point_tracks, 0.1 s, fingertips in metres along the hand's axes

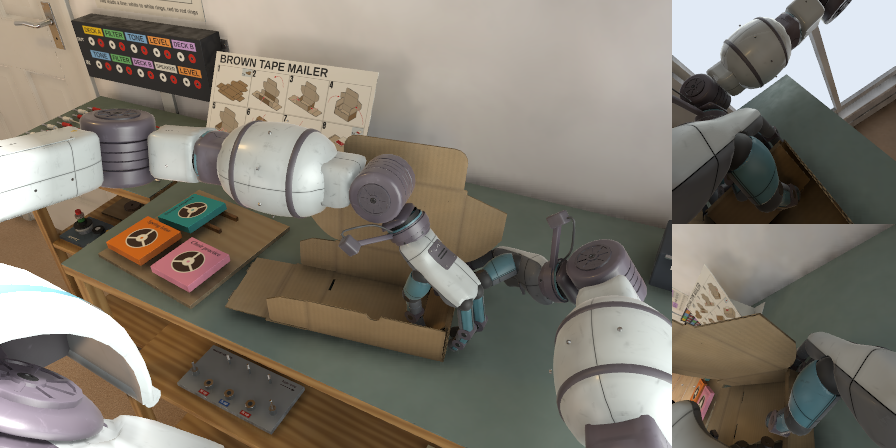R 187 97 947, -92 28 26, 21 -17 96, 44, tips 24 15 154, 22 104 155, 8 54 87. L 168 169 886, 6 80 59, -84 -28 47, 39, tips 22 -18 153, 30 -81 154, 6 -73 155. Base. Camera 710, -6 -80 -59
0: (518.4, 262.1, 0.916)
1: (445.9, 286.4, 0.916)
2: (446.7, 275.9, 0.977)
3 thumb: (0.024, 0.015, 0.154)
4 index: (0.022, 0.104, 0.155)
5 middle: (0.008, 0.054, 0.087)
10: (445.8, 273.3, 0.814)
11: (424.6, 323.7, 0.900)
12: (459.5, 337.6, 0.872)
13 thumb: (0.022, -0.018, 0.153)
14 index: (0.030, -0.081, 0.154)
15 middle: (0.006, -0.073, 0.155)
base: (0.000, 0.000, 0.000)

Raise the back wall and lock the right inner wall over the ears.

0: (519.4, 259.5, 0.916)
1: (447.2, 283.0, 0.919)
2: (447.5, 275.2, 0.970)
3 thumb: (0.022, 0.021, 0.153)
4 index: (0.022, 0.095, 0.154)
5 middle: (0.008, 0.054, 0.083)
10: (446.2, 273.9, 0.816)
11: (431.4, 326.7, 0.896)
12: (453.3, 335.4, 0.878)
13 thumb: (0.022, -0.038, 0.150)
14 index: (0.030, -0.070, 0.151)
15 middle: (0.006, -0.069, 0.152)
